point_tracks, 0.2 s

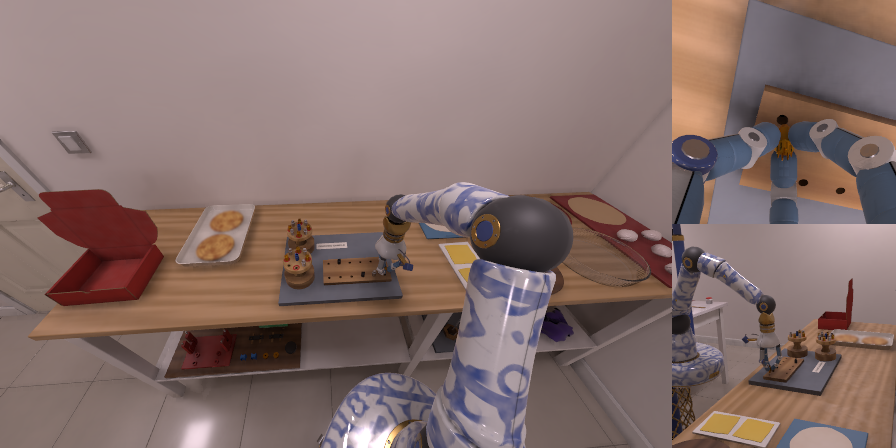R 165 146 765, 0 74 67, -99 -11 12, 8, tips 0 -12 146, 10 6 147, -10 6 146. Base. Camera 686, 0 -75 -66
0: (390.7, 242.3, 0.684)
1: (389.0, 267.5, 0.763)
2: (380.5, 266.3, 0.767)
3: (0.000, -0.012, 0.146)
4: (0.010, 0.006, 0.147)
5: (-0.010, 0.006, 0.146)
base: (0.000, 0.000, 0.000)

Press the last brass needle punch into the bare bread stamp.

0: (382.9, 236.7, 0.664)
1: (380.8, 263.3, 0.743)
2: (374.6, 262.0, 0.747)
3: (0.000, -0.004, 0.143)
4: (0.000, 0.000, 0.141)
5: (-0.001, 0.001, 0.141)
